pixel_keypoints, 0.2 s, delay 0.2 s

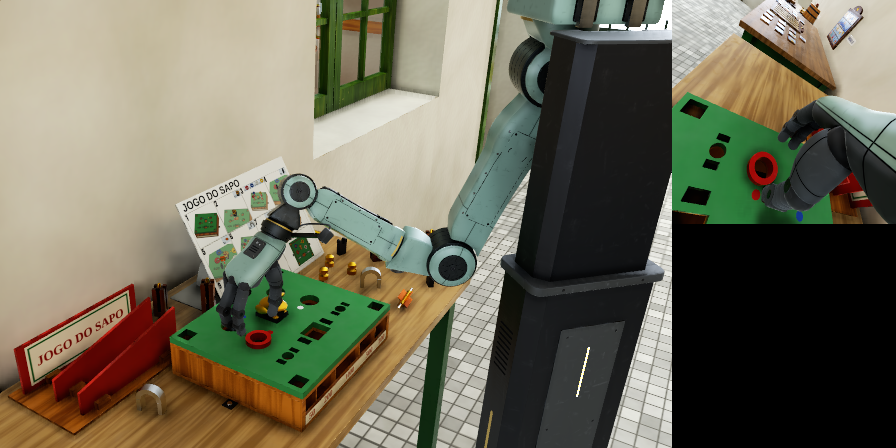R -160 184 1279, -5 90 42, -70 27 -66, 68, tips 20 13 149, 31 100 150, 8 100 150, -13 49 79. Base. Camera 857, 4 -91 -42

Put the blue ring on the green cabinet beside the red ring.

R399491524417560528377583518t500492500i500507500m500507500r500500501 B500500500
